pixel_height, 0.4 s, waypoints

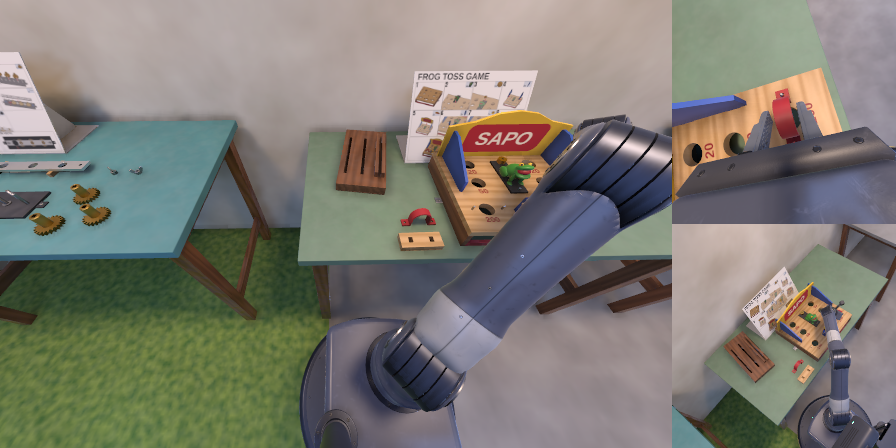R 683 438 426, 61 79 0, 1 -1 -100, 37. Base. Head 0 53. Camera 561, 0 80 60, 100 0 0

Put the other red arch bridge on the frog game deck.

R587184157500493500500 B500500500
